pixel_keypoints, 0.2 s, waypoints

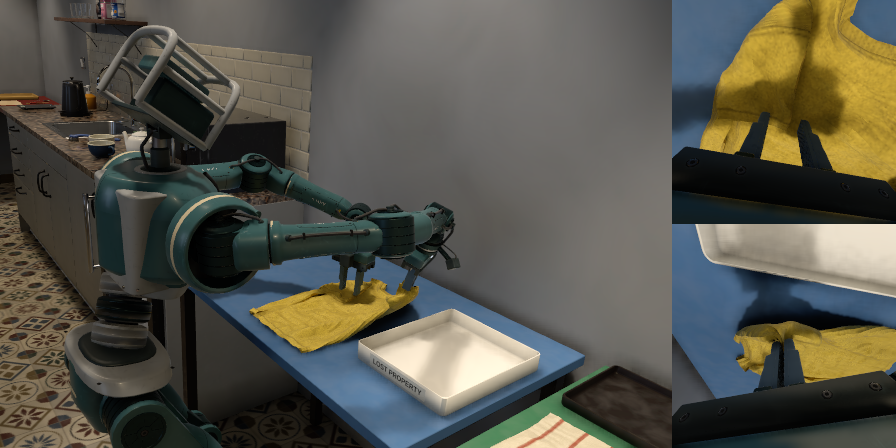R 183 152 1487, -26 79 55, -52 37 -77, 4. L 38 175 1620, -11 93 34, 81 28 -52, 37. Base. Camera 1507, 5 -95 -31

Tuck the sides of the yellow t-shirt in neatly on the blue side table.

R587533500572586498570590502 L519536500521601501504591501 B500500500
